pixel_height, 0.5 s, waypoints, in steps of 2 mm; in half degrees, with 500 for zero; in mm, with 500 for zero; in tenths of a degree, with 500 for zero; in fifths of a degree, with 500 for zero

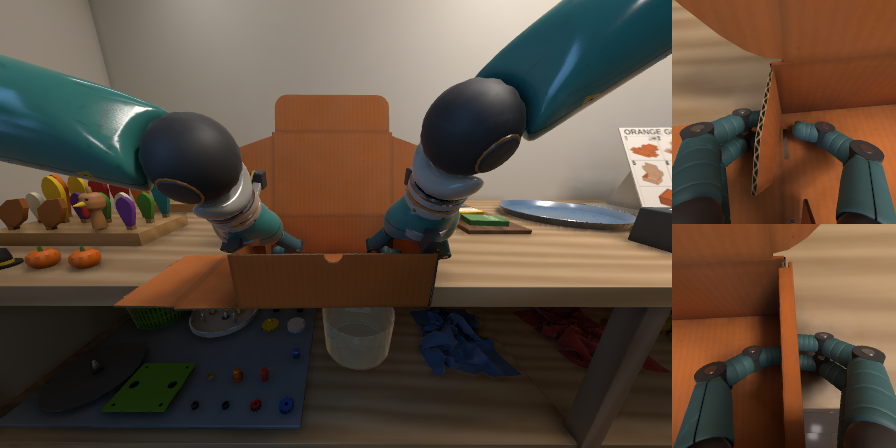R 106 164 342, 0 78 62, 100 -1 2, 5, tips 0 -8 127, 12 14 130, -12 14 130. L -117 164 365, 0 69 73, 99 9 -9, 16, tips 0 17 129, 12 -16 131, -12 -16 132. Base. Head 0 17. Camera 1078, 0 29 96, 100 0 0

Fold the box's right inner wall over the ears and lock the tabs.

R400264450504498501495t500503498i500493497m500492496 L267243469481509472519t500508500i500490499m500491499 B500500500 E501500
